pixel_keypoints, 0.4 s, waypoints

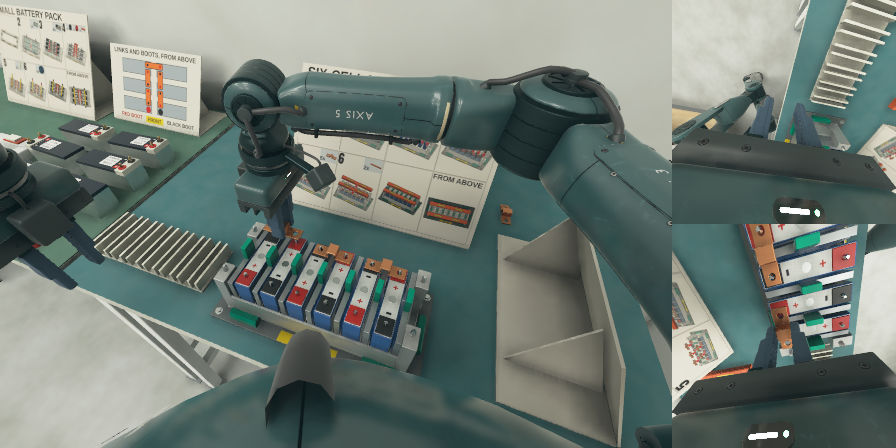R -86 1 482, 0 68 73, -35 69 -64, 19. L -324 54 376, 1 68 73, 35 -69 63, 29. Base. Head -5 47. Camera 492, 0 -68 -73

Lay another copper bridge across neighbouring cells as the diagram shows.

R436422535451502516445514542 L163455502260541500225586500 B500500500
